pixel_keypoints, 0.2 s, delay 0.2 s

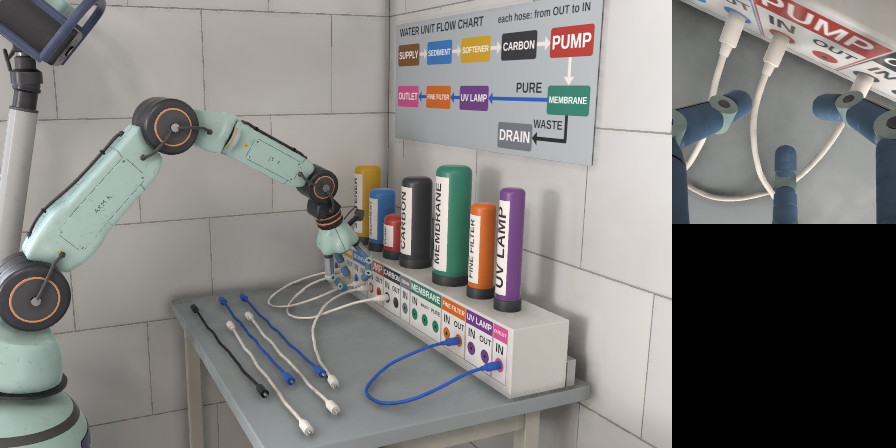R 34 123 1573, 30 83 46, 33 36 -87, 48, tips 0 -34 146, 26 17 146, -26 16 146. Base. Camera 523, 0 -98 -20

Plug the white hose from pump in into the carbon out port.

R503504446493571442515589444t500501500i502500501m498501500
